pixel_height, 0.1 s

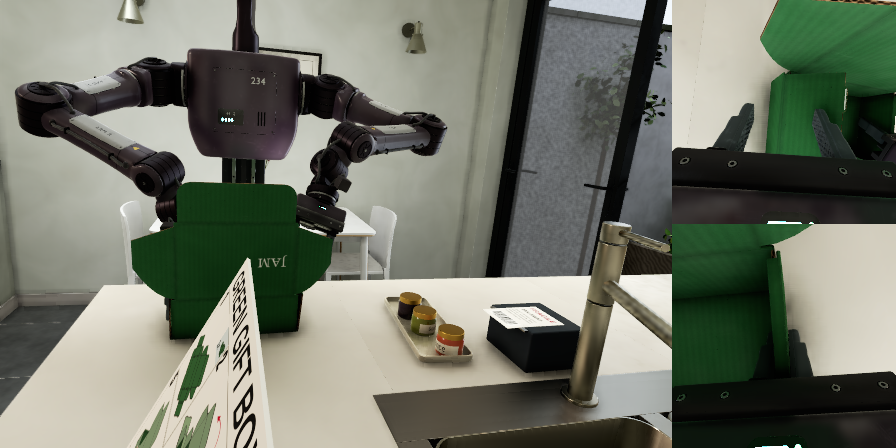R -280 366 745, 12 89 -44, -97 0 -26, 9. L -43 262 808, -17 83 -53, -91 -34 -25, 62. Base. Camera 388, 1 22 97, 100 -7 0

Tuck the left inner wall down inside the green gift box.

R175314020498500499499 L293266111500500500501 B500500500
